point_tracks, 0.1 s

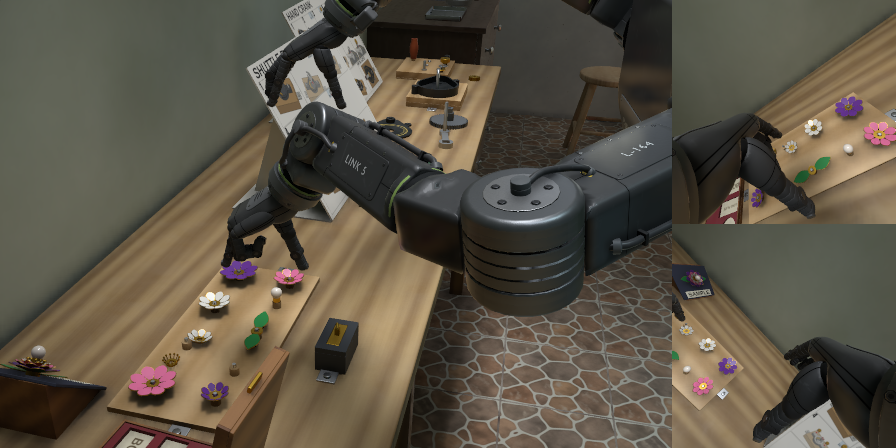R -42 -175 1045, 0 89 45, -99 -7 13, 81, tips 13 -10 103, 18 89 104, 3 90 105, -11 90 102, -24 88 86. L -92 47 923, 5 85 52, 99 3 -14, 60, tips 13 11 103, 13 -88 104, 5 -36 63, -8 -34 56, -18 -33 50. Base. Camera 582, 1 -89 -45
0: (304.1, 13.4, 0.991)
1: (340.4, 101.4, 1.038)
2: (270.7, 97.9, 1.051)
3: (0.013, -0.010, 0.103)
4: (0.018, 0.089, 0.104)
5: (0.003, 0.090, 0.105)
6: (-0.011, 0.090, 0.102)
7: (-0.024, 0.088, 0.086)
10: (251.2, 176.1, 0.860)
11: (293.0, 261.9, 0.917)
12: (230.8, 259.6, 0.928)
13: (0.013, 0.011, 0.103)
14: (0.013, -0.088, 0.104)
15: (0.005, -0.036, 0.063)
16: (-0.008, -0.034, 0.056)
17: (-0.018, -0.033, 0.050)
base: (0.000, 0.000, 0.000)

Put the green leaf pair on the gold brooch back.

0: (304.2, 13.2, 0.990)
1: (340.4, 101.3, 1.038)
2: (270.7, 97.8, 1.051)
10: (247.9, 168.8, 0.868)
11: (284.7, 259.4, 0.917)
12: (222.6, 254.7, 0.928)
13: (0.013, 0.010, 0.103)
14: (0.014, -0.089, 0.104)
15: (0.005, -0.037, 0.063)
16: (-0.008, -0.033, 0.055)
17: (-0.017, -0.033, 0.051)
